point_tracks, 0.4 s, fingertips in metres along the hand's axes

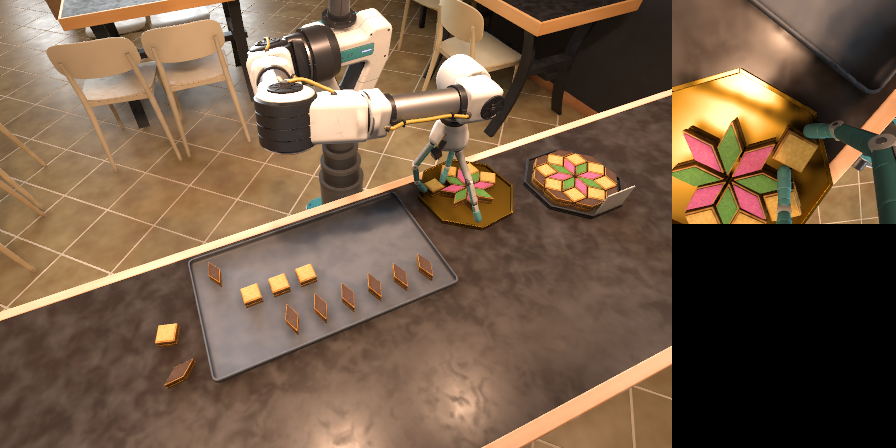R 254 -89 972, 4 64 76, -49 -66 58, 120, tips 0 -138 177, 27 15 200, -27 16 200. Base. Camera 721, -4 -64 -77
0: (445.2, 149.2, 0.880)
1: (455.4, 204.8, 0.932)
2: (419.5, 170.8, 1.013)
3 thumb: (0.000, -0.138, 0.177)
4 index: (0.027, 0.015, 0.200)
5 middle: (-0.027, 0.016, 0.200)
base: (0.000, 0.000, 0.000)

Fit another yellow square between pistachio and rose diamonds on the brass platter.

0: (437.9, 151.2, 0.870)
1: (456.0, 203.2, 0.926)
2: (420.1, 168.9, 1.007)
3 thumb: (0.000, -0.137, 0.178)
4 index: (0.027, 0.016, 0.200)
